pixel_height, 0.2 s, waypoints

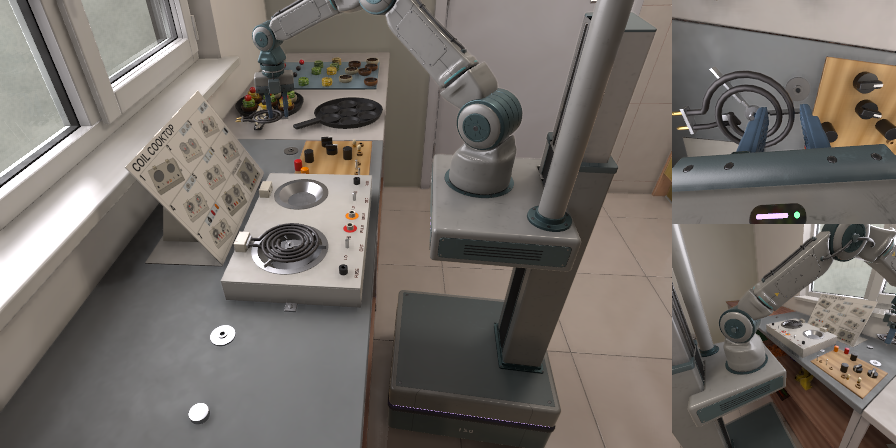R -199 540 1282, 0 100 0, 99 0 10, 35. Base. Camera 668, -3 60 80, 100 4 0

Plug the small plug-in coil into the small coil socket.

R292119147500508500466 B500500501
